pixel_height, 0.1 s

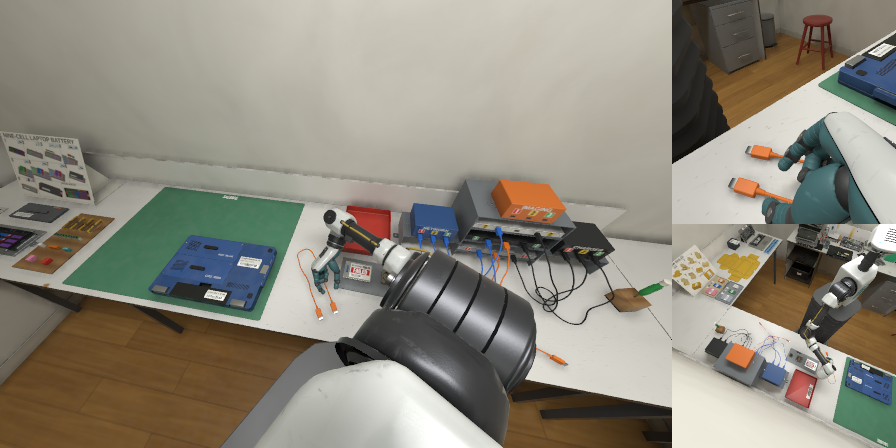R -24 699 338, 22 78 -59, -93 0 -36, 17, tips 15 25 124, 15 70 126, 6 44 74, -10 40 66, -21 39 59. Base. Head -50 48. Camera 748, 0 75 67, 100 0 0

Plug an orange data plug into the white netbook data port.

R329293039500501500500t500501500i500500500m500500500r500500500l500500499 B500500500 E501500
